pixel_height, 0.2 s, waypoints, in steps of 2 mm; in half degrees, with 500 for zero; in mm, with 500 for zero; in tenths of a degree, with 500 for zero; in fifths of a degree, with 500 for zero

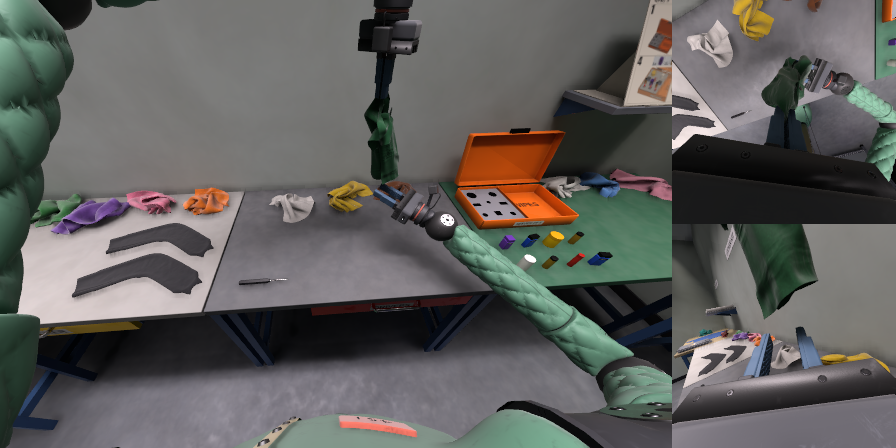R 141 422 582, -80 -21 56, 58 1 82, 33. L 104 142 574, 0 100 0, 87 0 -50, 3. Base. Head -5 44. Camera 1441, 0 70 71, 100 0 0

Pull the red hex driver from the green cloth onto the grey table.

R376187511500500500491 L381091649500500500499 B500500500
